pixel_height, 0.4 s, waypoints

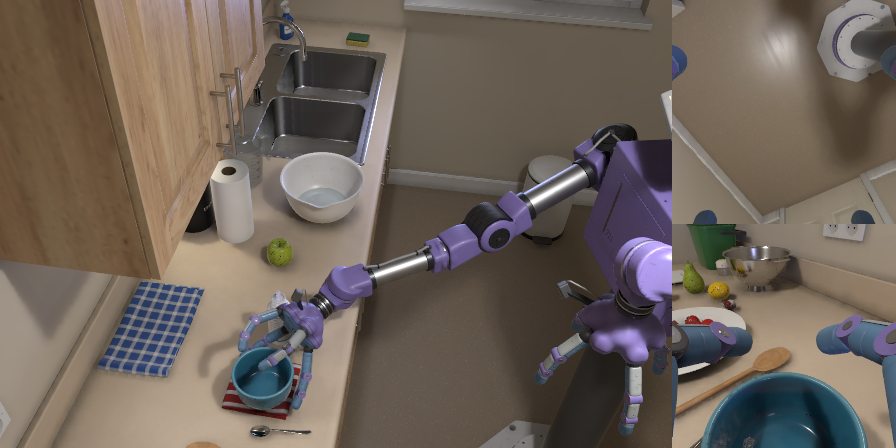R -155 1236 891, -70 19 -68, -39 69 60, 161, tips 0 -48 178, 49 0 179, 0 132 166, -133 0 166. L 493 992 702, 0 100 0, -10 0 100, 195, tips 0 110 179, 110 0 179, 0 -110 179, -110 0 179. Camera 1376, 1 67 74, 100 -2 0

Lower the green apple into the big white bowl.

R261339206500499500499t500500501i500500500m500500500r500500500 L600371384
